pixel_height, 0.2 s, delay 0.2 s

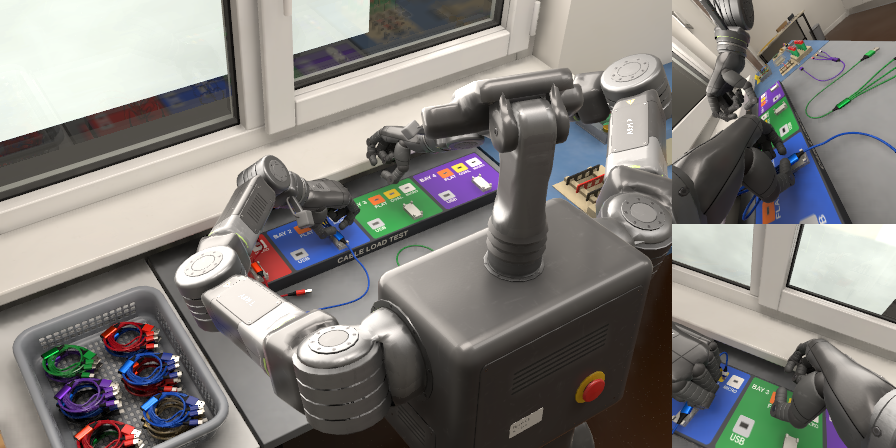R 86 1053 1331, -41 91 -9, -50 -14 85, 13, tips 17 27 106, 17 67 107, 7 43 74, -10 41 66, -22 39 60. L 10 1107 1224, 17 98 11, -84 20 -50, 0, tips 17 -35 107, 19 -55 108, 7 -43 74, -10 -40 66, -21 -39 60. Base. Camera 1160, 0 67 75, 100 0 0

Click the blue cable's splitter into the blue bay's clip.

R377172108t500500500i499500500m500500500r500500500l500500500 L339234045t500495500i500504500m500500500r500500499l501500499 B500500500
